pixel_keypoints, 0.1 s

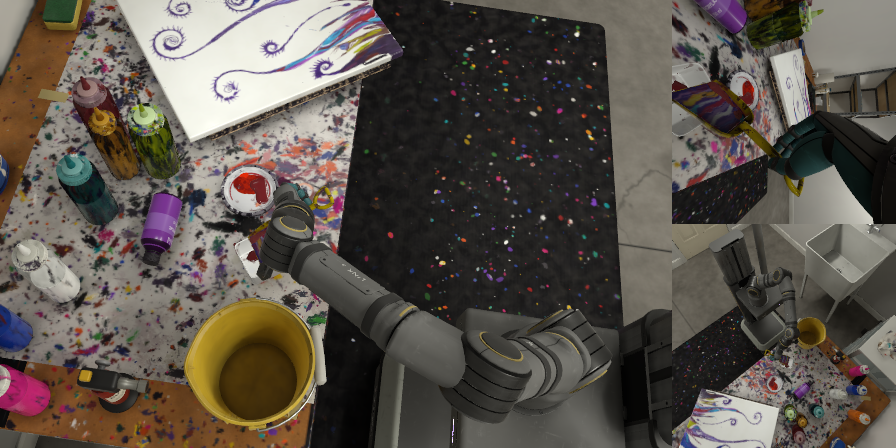R -53 -25 1058, 40 14 91, -46 -82 33, 6, tips 13 29 104, 19 47 105, 3 47 105. Camera 1116, 6 -41 -91

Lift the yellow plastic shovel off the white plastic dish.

R415469488464483482459467480t502514495i498491497m500496498
